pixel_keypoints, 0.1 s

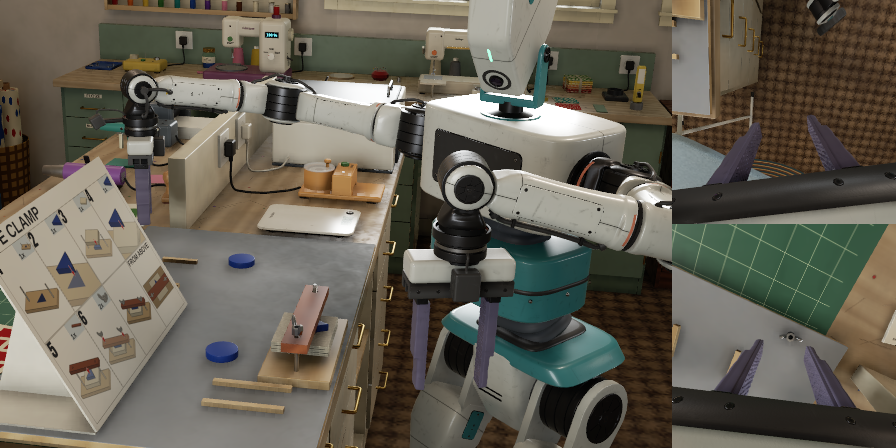R -389 -22 1886, -2 94 33, -14 -33 93, 61. L 144 193 1174, -3 94 33, 99 -1 13, 69. Base. Camera 732, 3 -94 -34

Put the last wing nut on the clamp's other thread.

R305401505306496506308476505 L619596500 B500500500
